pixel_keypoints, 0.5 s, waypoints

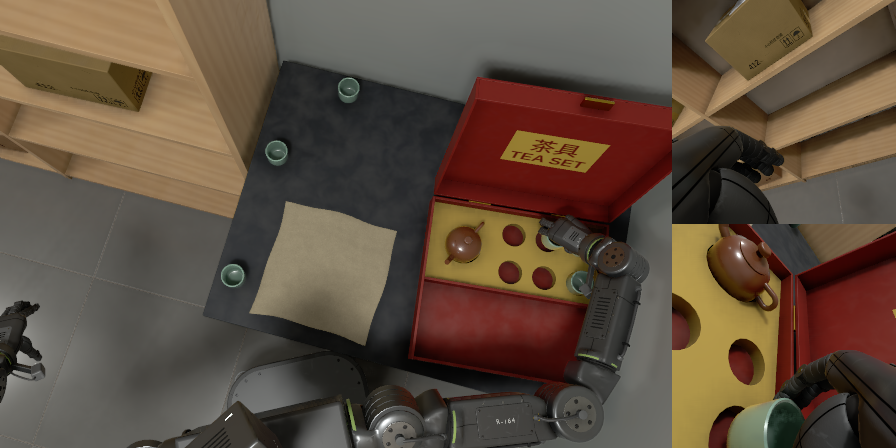R 483 29 1245, 17 2 99, -78 -61 14, 44, tips 13 10 105, 20 66 105, 5 67 105, -8 35 47, -18 35 43. L -591 212 1112, 0 23 97, 21 95 -23, 81, tips 13 10 103, 18 -89 104, 3 -90 105, -11 -90 102, -24 -88 86. Base. Camera 1293, 0 -23 -97

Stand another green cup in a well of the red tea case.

R724522525721531523703511521t501519497i499491499m500490498r500500500l500500500 L166654500 B500500501
